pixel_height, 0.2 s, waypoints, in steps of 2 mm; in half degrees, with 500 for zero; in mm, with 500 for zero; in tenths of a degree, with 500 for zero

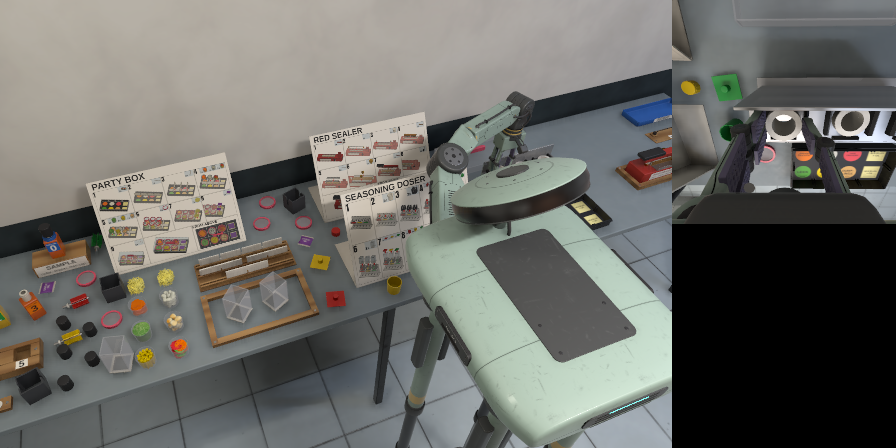R 570 1181 1406, 0 100 0, 93 0 36, 45. Base. Camera 2107, 0 72 69, 100 0 0

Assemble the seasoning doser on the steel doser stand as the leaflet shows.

R500166461500500500491 B500500500
